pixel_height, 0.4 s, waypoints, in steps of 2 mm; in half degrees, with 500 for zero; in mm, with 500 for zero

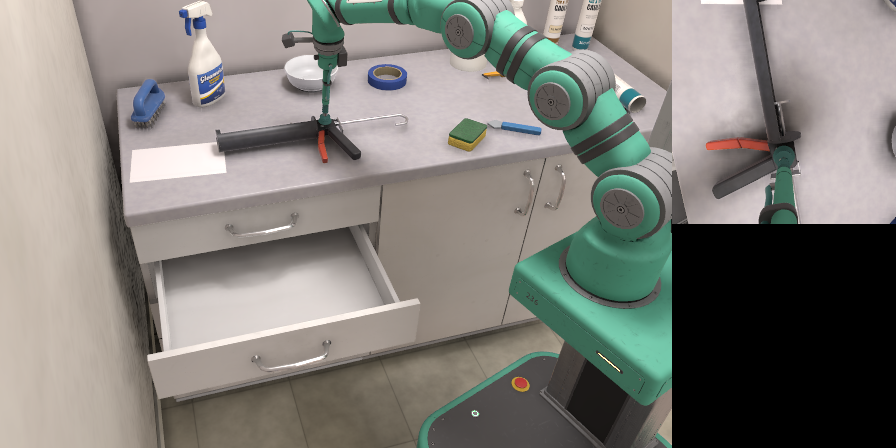R -18 846 1390, -3 99 13, -28 -13 95, 0. Camera 1713, 1 65 76, 100 -1 0

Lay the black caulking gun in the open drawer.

R324122430500500500500
